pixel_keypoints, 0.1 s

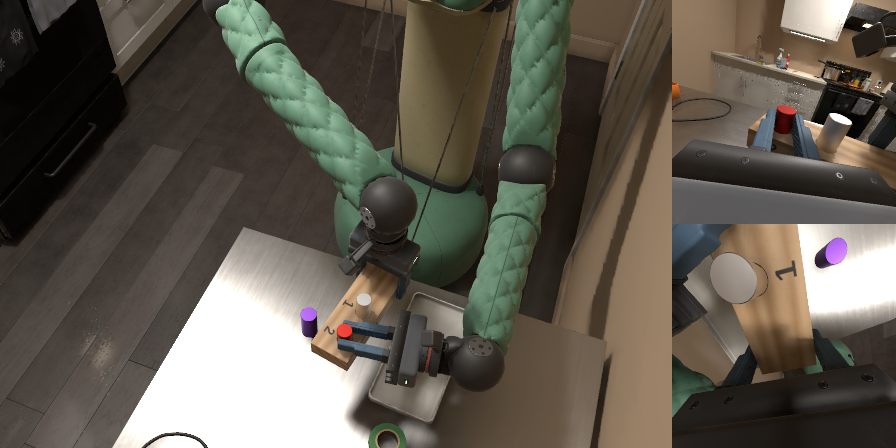R 79 101 1217, 0 62 79, -85 -42 32, 70. L 19 181 1120, -97 -18 15, 24 -77 59, 24. Camera 1145, 0 -62 -79

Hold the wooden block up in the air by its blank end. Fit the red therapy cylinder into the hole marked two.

R548522500564599500524568498 L583687499514642503506689496
